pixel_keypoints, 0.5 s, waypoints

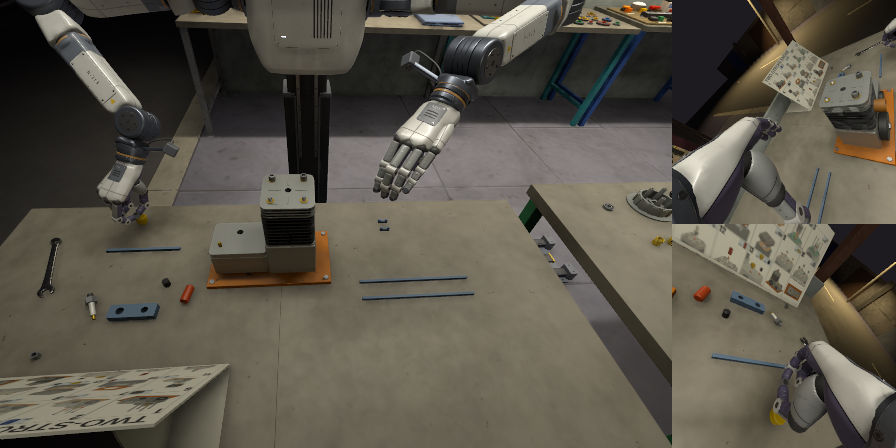R -486 -13 770, -8 73 67, -37 61 -70, 1, tips 17 34 106, 19 57 108, 7 43 64, -10 41 57, -22 41 52. L 116 -84 578, -16 77 61, 63 -40 67, 96, tips 15 19 119, 21 -112 121, 4 -112 122, -12 -113 118, -28 -111 98. Base. Camera 626, 5 -69 -72

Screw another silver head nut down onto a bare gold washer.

R277385403300454412297459418t501506498i501493497m500502498r500503498l500500500 Lt500500500r500500500l500500500 B500500500
